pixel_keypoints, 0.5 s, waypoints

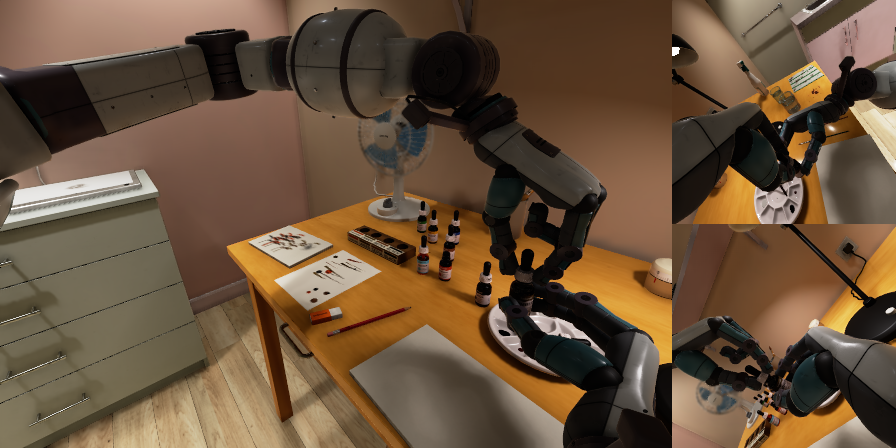R 241 100 388, -25 -38 89, 97 -17 20, 18, tips 21 36 153, 34 75 154, 10 76 155. L 234 51 376, 8 91 40, -75 -21 62, 5, tips 23 -38 153, 24 -72 154, 9 -55 79. Base. Camera 410, -7 -91 -40

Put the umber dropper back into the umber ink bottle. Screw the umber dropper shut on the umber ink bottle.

R796736501682621505698615497t504534487i497484494m498483493 L709416502681558497700565508t500479494i504522491m500500499 B500500500
